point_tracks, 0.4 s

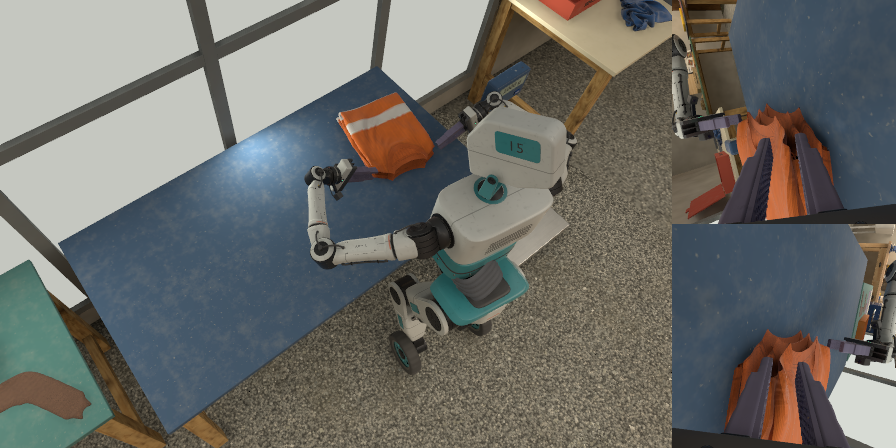R 411 -315 2040, -77 62 13, -35 -24 -91, 25. L 136 -190 1961, 81 -10 58, -42 59 69, 26. Base. Camera 1684, 3 -49 -87
0: (464.0, 123.1, 2.024)
1: (440.5, 145.1, 2.060)
2: (438.5, 140.7, 2.019)
10: (345.6, 174.1, 1.892)
11: (368.1, 176.6, 1.977)
12: (373.7, 168.6, 1.946)
base: (0.000, 0.000, 0.000)

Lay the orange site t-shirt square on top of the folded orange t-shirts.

0: (465.3, 122.7, 2.025)
1: (441.8, 144.7, 2.062)
2: (439.8, 140.3, 2.021)
10: (344.4, 174.7, 1.890)
11: (367.0, 177.2, 1.975)
12: (372.6, 169.2, 1.944)
